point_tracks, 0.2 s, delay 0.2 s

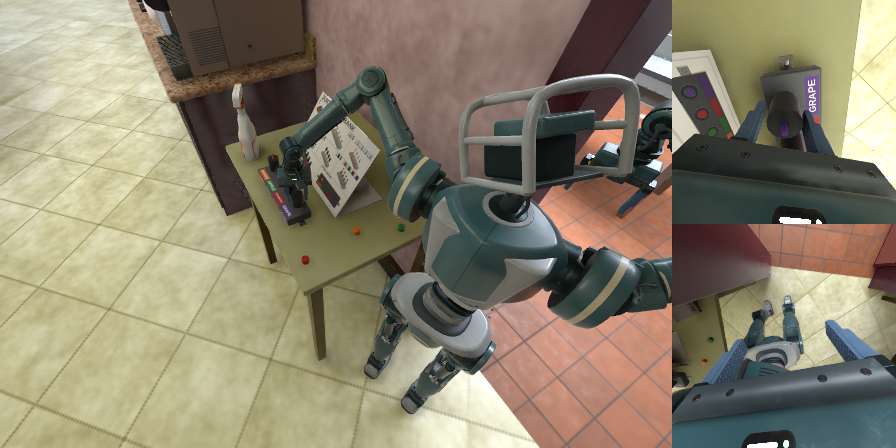R 627 -68 761, -2 63 78, 75 52 -41, 110. L -138 -98 1126, 0 63 78, -99 9 -8, 50. Base. Camera 907, 1 -62 -78
0: (631.8, 155.2, 0.668)
1: (566.4, 182.0, 0.788)
2: (624.7, 208.3, 0.735)
10: (292.9, 170.2, 1.033)
11: (286.4, 196.4, 1.124)
12: (306.1, 194.8, 1.129)
base: (0.000, 0.000, 0.000)

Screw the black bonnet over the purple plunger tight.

0: (631.7, 155.3, 0.668)
1: (566.4, 182.1, 0.788)
2: (624.7, 208.4, 0.735)
10: (292.9, 170.3, 1.033)
11: (290.4, 201.7, 1.108)
12: (302.1, 189.7, 1.145)
